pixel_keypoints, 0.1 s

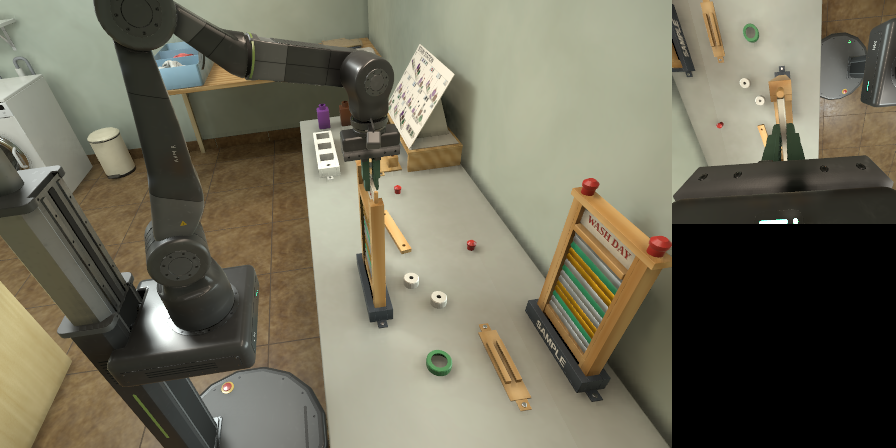R 75 -86 830, 9 78 62, -99 14 -4, 7. Base. Camera 814, -9 -78 -62

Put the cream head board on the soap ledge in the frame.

R532373514538447512530449513 B500500500
